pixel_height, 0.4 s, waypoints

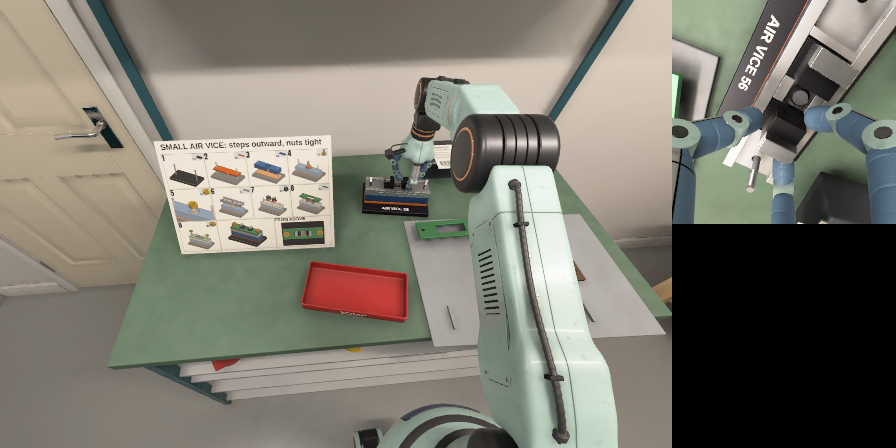R 210 604 636, -5 100 -3, 8 4 100, 37, tips 0 -26 146, 23 13 146, -24 13 146. Base. Head -5 52. Camera 700, 0 79 62, 100 0 0

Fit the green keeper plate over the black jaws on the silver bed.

R408174115500500500504t500498501i501501500m499501501 B500500500
